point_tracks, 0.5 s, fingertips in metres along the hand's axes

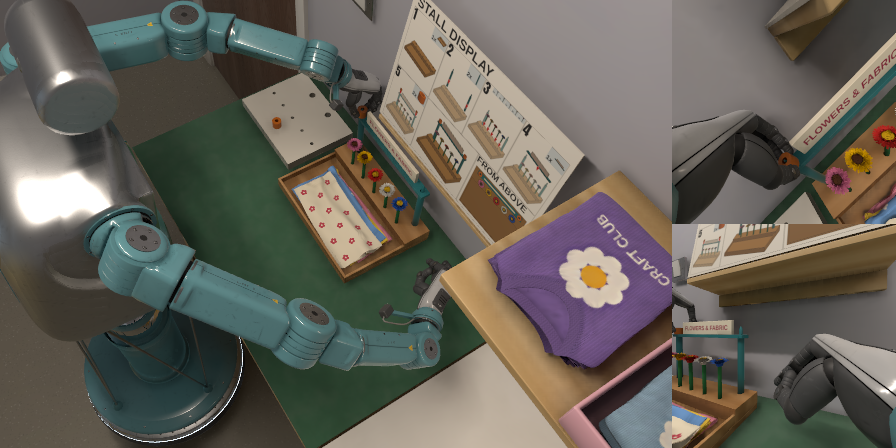R 201 90 1447, -15 -43 89, 76 -62 -17, 0, tips 21 44 89, 17 54 126, 6 44 75. L 62 -264 1552, -2 51 86, -90 37 -24, 16, tips 15 -32 124, 21 -62 125, 4 -63 125. Base. Camera 1399, 2 -51 -86
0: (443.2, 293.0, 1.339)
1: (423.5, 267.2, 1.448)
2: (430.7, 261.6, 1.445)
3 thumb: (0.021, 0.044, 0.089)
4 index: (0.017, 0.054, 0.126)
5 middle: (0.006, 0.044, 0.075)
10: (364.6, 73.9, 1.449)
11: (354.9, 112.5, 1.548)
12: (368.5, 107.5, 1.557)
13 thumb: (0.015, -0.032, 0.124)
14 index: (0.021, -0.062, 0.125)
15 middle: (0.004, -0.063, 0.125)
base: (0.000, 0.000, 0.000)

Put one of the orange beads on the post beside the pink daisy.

0: (443.2, 293.0, 1.340)
1: (410.8, 277.1, 1.454)
2: (443.5, 251.7, 1.439)
3 thumb: (0.015, -0.012, 0.123)
4 index: (0.015, 0.106, 0.124)
10: (364.7, 74.0, 1.449)
11: (357.8, 111.5, 1.550)
12: (365.7, 108.6, 1.555)
13 thumb: (0.015, -0.040, 0.122)
14 index: (0.021, -0.058, 0.124)
15 middle: (0.004, -0.059, 0.123)
